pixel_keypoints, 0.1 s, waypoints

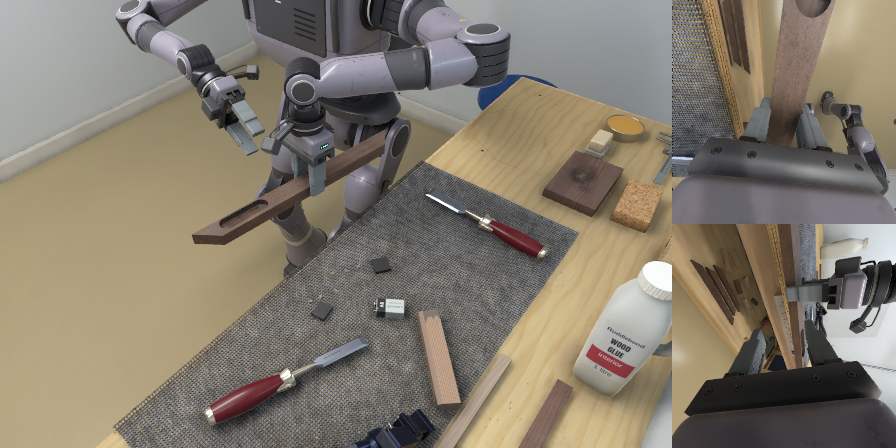R -165 -168 1015, 59 79 -19, 31 -43 -85, 56. L -51 -80 973, 1 72 69, -66 -52 55, 37. Camera 677, -1 -71 -70

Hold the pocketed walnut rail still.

R391356524423426488422383494 L458345517459421506465429526
